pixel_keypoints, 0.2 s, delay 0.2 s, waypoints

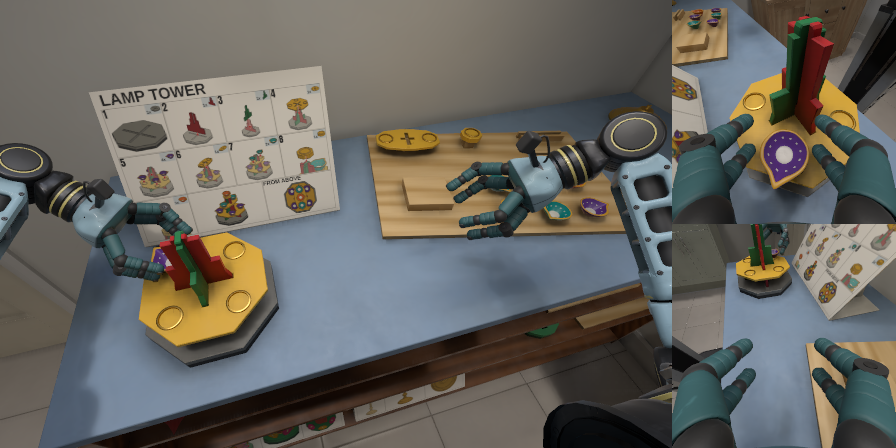R 213 -26 532, -82 38 43, -1 -76 65, 64, tips 19 -40 131, 19 40 131, -19 40 131, -19 -40 131. L -278 45 534, 79 53 31, -25 74 -62, 63, tips 19 40 131, 19 -40 131, -19 -40 131, -19 40 131. Base. Head -15 49. Camera 1346, 0 -65 -76

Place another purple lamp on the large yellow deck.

R706427499635506497620448503t500500500i500500500m500500500r500501500 L214440318302529355324460379t500500500i500500500m500500500r500500500 B500500500
